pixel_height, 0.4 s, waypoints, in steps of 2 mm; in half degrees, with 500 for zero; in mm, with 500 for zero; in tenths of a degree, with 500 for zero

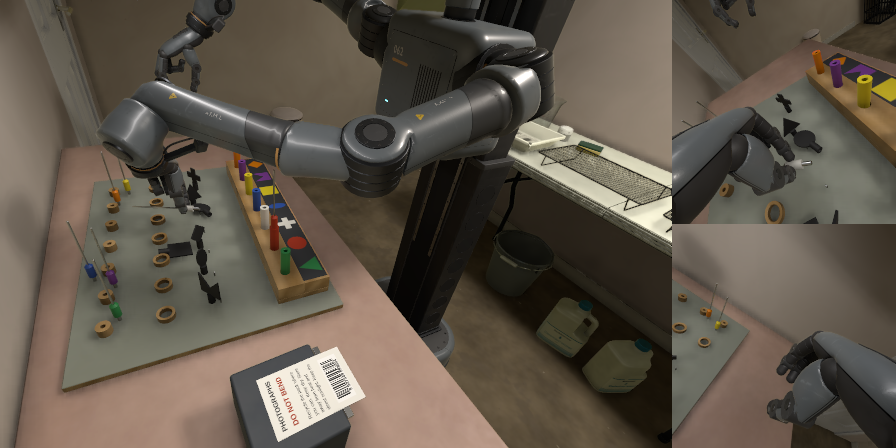R -365 289 906, 0 100 0, -94 0 -33, 35, tips 17 21 124, 26 73 125, 6 72 125, -13 40 67. L -277 424 585, 17 99 2, 44 -6 -90, 0, tips 16 -35 123, 24 -55 124, 6 -45 64, -14 -43 56. Base. Camera 1315, 6 60 79, 100 -10 0

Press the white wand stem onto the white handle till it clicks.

R182085513500500500500t500500500i500500500m500500500r500500499 L184186466491485529500t501492498i499507497m500500500r500500500 B500500500
